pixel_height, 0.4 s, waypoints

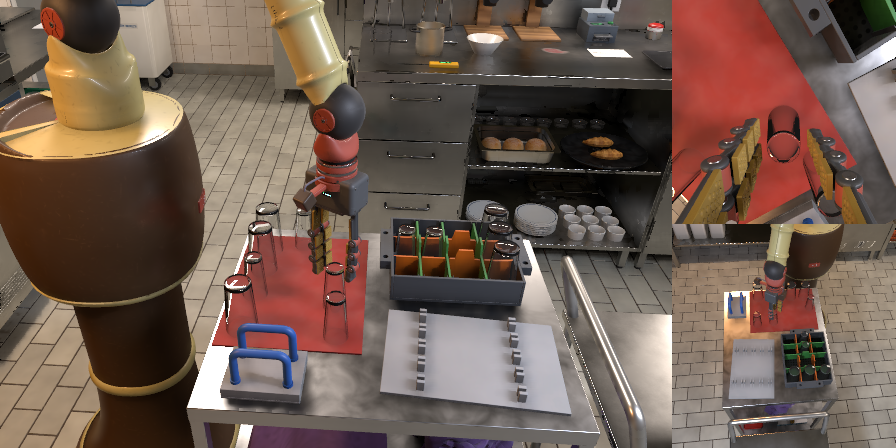R 3 603 810, 0 100 0, 82 0 -57, 45. Base. Camera 699, 0 54 84, 100 0 0

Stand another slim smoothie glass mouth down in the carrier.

R335264094500500500481 B500500500
